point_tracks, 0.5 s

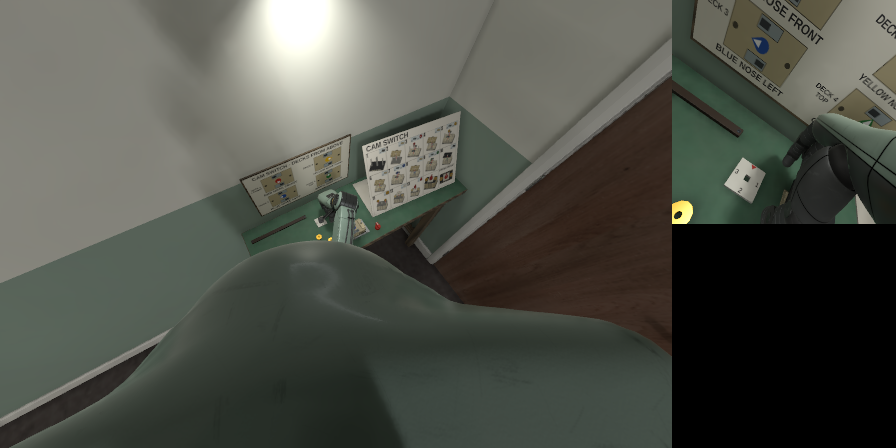R -40 -51 1056, 1 47 88, -48 -77 42, 39, tips 20 16 149, 19 95 150, 8 53 89, -13 48 80. Camera 965, 0 -45 -89
0: (325.2, 196.8, 0.950)
1: (329.3, 216.7, 1.043)
2: (323.4, 207.1, 1.068)
3: (0.020, 0.016, 0.149)
4: (0.019, 0.095, 0.150)
5: (0.008, 0.053, 0.089)
6: (-0.013, 0.048, 0.080)

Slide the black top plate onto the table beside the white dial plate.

0: (339.1, 187.6, 0.974)
1: (342.2, 209.2, 1.061)
2: (337.3, 200.0, 1.091)
3: (0.019, 0.016, 0.148)
4: (0.019, 0.096, 0.150)
